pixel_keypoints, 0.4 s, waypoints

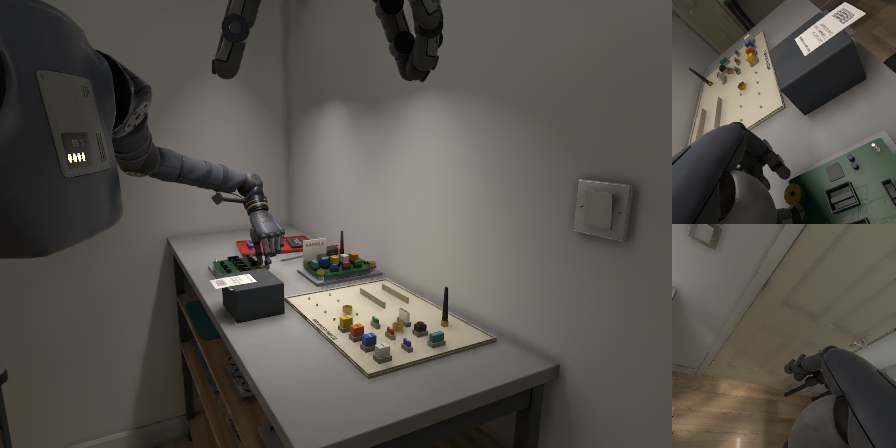R -9 -104 288, 0 98 22, 100 -2 6, 96, tips 15 -12 123, 21 106 124, 4 106 125, -13 107 122, -28 104 102. L -194 102 1226, 0 98 21, -57 -17 80, 15, tips 15 -25 124, 15 -68 126, 6 -43 70, -10 -42 63, -22 -40 56. Base. Camera 414, 0 -98 -21

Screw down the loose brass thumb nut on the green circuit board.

R482068500 L426489501422554491432555511t500500500i500500499m500500503r499500502l501500503 B500500500
